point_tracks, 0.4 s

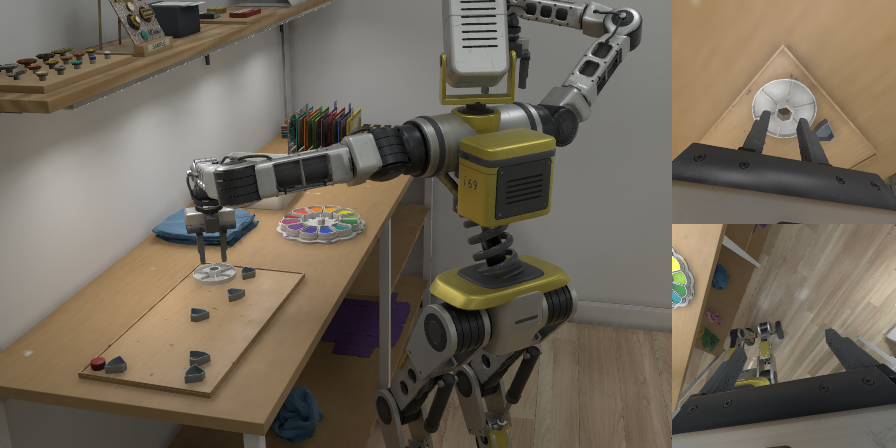R 434 -355 2098, 2 93 36, 88 -19 43, 110. L -287 77 1897, 2 93 36, 97 -11 23, 38. Base. Camera 1588, -2 -93 -36
0: (505.4, 38.4, 2.055)
1: (482.6, 88.4, 2.070)
2: (522.7, 82.7, 2.126)
10: (208.3, 207.9, 1.854)
11: (224.6, 254.7, 1.904)
12: (199.8, 257.7, 1.890)
base: (0.000, 0.000, 0.000)

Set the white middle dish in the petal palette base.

0: (505.5, 38.4, 2.055)
1: (482.7, 88.4, 2.070)
2: (522.7, 82.7, 2.126)
10: (208.9, 213.1, 1.859)
11: (225.1, 259.7, 1.908)
12: (200.3, 262.5, 1.896)
